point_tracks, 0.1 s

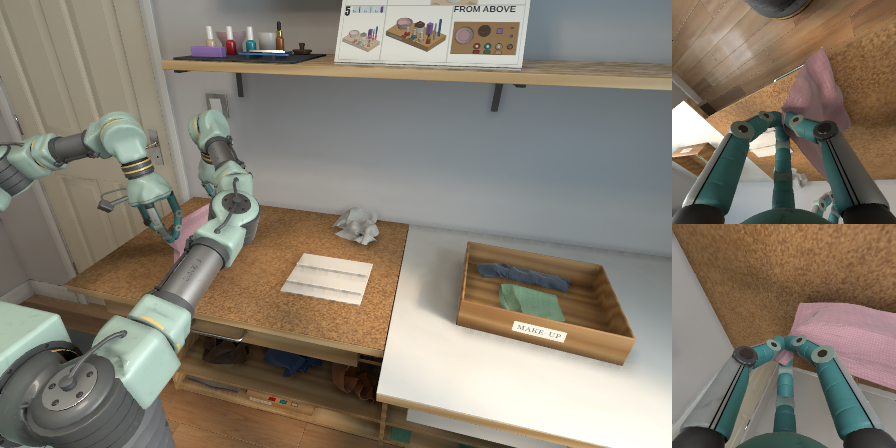R -328 -76 1054, -13 62 77, -72 48 -50, 0, tips 0 -6 149, 6 3 148, -8 7 149. L -387 25 862, 23 88 41, -94 9 33, 0, tips 0 7 148, 7 -5 148, -6 -5 149. Base. Camera 666, 1 -88 -47
0: (214.5, 164.8, 0.961)
1: (222.7, 194.6, 1.059)
2: (216.6, 197.7, 1.049)
3: (0.000, -0.006, 0.149)
4: (0.006, 0.003, 0.148)
5: (-0.008, 0.007, 0.149)
10: (146.0, 186.2, 0.813)
11: (164.9, 234.2, 0.865)
12: (171.9, 233.6, 0.858)
13: (0.000, 0.007, 0.148)
14: (0.007, -0.005, 0.148)
15: (-0.006, -0.005, 0.149)
base: (0.000, 0.000, 0.000)

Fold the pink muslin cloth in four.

0: (226.4, 170.8, 0.965)
1: (234.5, 200.5, 1.062)
2: (226.1, 204.7, 1.048)
3: (0.000, 0.010, 0.140)
4: (-0.011, -0.007, 0.137)
5: (0.011, -0.006, 0.137)
10: (159.3, 195.1, 0.813)
11: (176.5, 242.7, 0.867)
12: (185.6, 241.9, 0.858)
13: (0.000, -0.008, 0.140)
14: (-0.010, 0.006, 0.137)
15: (0.012, 0.007, 0.136)
base: (0.000, 0.000, 0.001)
